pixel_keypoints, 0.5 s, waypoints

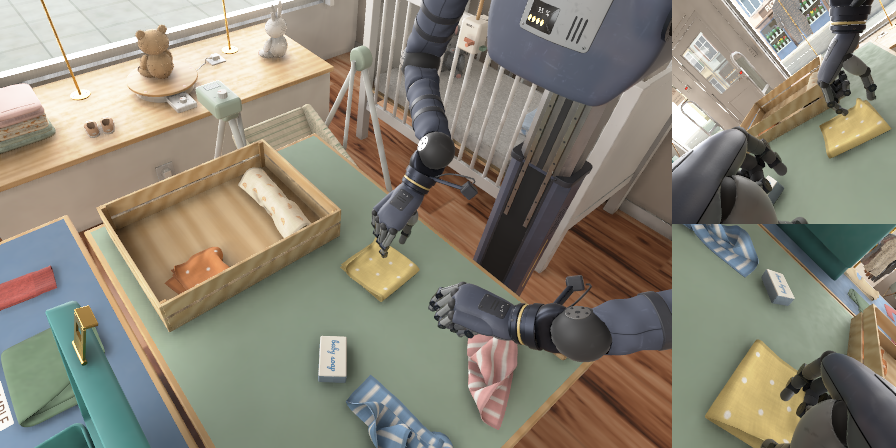R 124 47 1007, -4 69 72, -72 48 -50, 27, tips 15 18 124, 15 76 125, 6 44 74, -10 40 66, -22 39 60. L 193 162 802, -34 48 81, 74 66 -8, 30, tips 15 -16 124, 15 -78 125, 7 -44 75, -10 -40 66, -22 -40 59. Base. Camera 1604, 3 -69 -72

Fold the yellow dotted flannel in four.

R564475503564524504548542501t500500500i500499500m500500500r500500500l500500499 L653602500623655500599623500t500500500m500500500l501500499 B500500501
